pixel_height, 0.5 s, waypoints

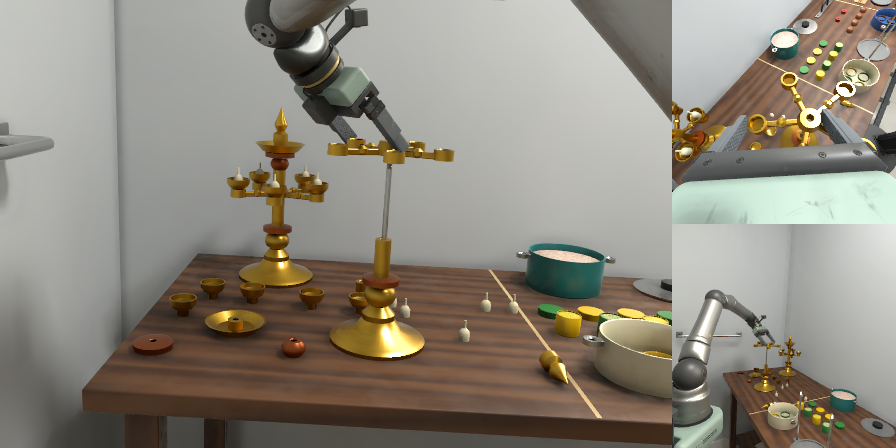R 56 83 900, 59 68 43, 59 0 -81, 106. Base. Camera 376, 1 23 97, 100 -5 0

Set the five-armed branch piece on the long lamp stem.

R371146283500499499490 B500500500
